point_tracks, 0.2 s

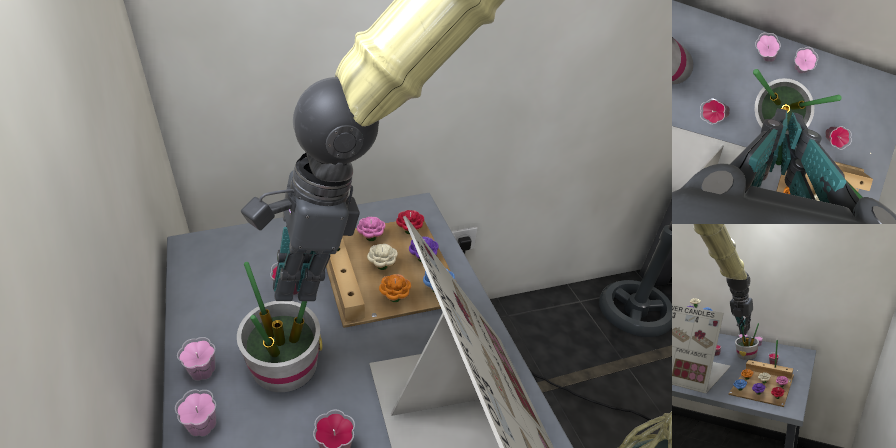R -50 76 707, -22 78 59, -20 -63 75, 5. Camera 671, -4 -76 -65
0: (313.8, 207.5, 0.637)
1: (296.5, 290.8, 0.698)
2: (293.5, 276.4, 0.717)

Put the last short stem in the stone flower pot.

0: (312.8, 212.3, 0.641)
1: (295.3, 293.2, 0.704)
2: (292.9, 281.8, 0.719)
